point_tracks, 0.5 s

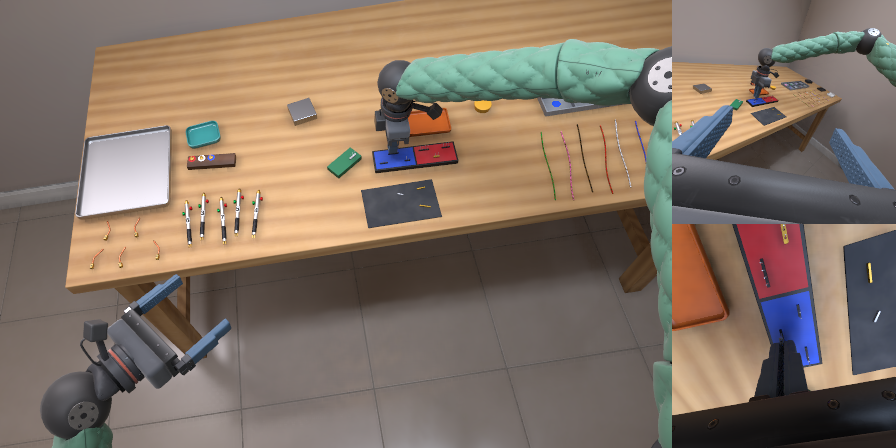R 134 -185 1306, 2 50 86, 9 86 -50, 4. L -212 124 841, 68 -59 44, 73 50 -46, 110. Camera 1089, -7 -50 -86
0: (395.1, 110.8, 1.203)
1: (390.8, 141.3, 1.312)
2: (392.3, 149.1, 1.300)
10: (130.3, 358.9, 0.789)
11: (223.6, 329.5, 0.812)
12: (171.1, 280.8, 0.871)

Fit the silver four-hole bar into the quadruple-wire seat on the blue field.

0: (395.2, 112.1, 1.206)
1: (390.9, 142.1, 1.316)
2: (392.5, 150.5, 1.303)
10: (130.3, 359.2, 0.788)
11: (223.6, 329.7, 0.811)
12: (171.0, 281.0, 0.871)
